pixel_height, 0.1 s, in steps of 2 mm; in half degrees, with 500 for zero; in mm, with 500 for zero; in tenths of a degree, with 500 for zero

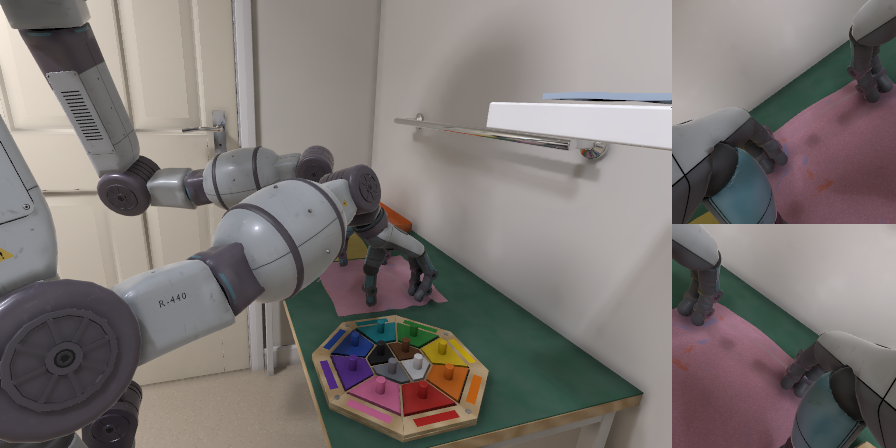R 128 368 680, 0 100 1, 94 -1 35, 79, tips 21 9 153, 30 108 155, 6 108 154. L 79 368 855, 1 100 0, -98 1 -22, 78, tips 21 -9 154, 30 -108 155, 6 -108 154. Base. Camera 1128, 1 31 95, 100 -3 0

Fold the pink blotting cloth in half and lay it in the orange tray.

R393293379500500500499t501500500i500500500m499499501 L362258378500500500501t501501500i500500500m500500500
